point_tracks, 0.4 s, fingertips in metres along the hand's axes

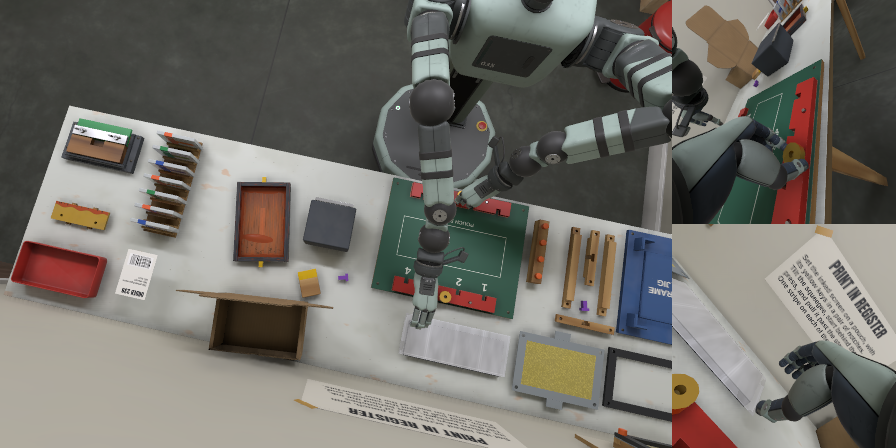R 210 216 993, -8 62 78, -11 77 -63, 52, tips 13 7 105, 17 72 105, 3 71 105, -11 72 102. L 345 -72 1090, 0 16 99, 83 -55 9, 10, tips 21 -24 104, 12 -56 104, 6 -37 53, -8 -36 47. Base. Camera 1097, 1 -16 -99
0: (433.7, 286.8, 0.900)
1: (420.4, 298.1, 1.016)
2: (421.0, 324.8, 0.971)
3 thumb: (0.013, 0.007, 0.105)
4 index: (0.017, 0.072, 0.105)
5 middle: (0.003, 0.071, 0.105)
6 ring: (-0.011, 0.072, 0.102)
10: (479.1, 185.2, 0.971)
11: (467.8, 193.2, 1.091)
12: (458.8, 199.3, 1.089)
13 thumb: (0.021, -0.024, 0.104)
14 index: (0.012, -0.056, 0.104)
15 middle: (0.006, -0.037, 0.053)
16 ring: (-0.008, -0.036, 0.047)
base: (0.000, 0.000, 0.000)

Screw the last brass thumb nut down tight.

0: (433.4, 286.7, 0.900)
1: (420.2, 297.2, 1.018)
2: (420.8, 325.8, 0.969)
3 thumb: (0.013, -0.009, 0.104)
4 index: (0.013, 0.088, 0.104)
5 middle: (0.005, 0.039, 0.074)
6 ring: (-0.009, 0.034, 0.073)
10: (478.2, 184.6, 0.972)
11: (465.5, 193.4, 1.092)
12: (459.4, 197.4, 1.090)
13 thumb: (0.009, -0.059, 0.085)
14 index: (0.018, -0.020, 0.084)
15 middle: (0.005, -0.037, 0.053)
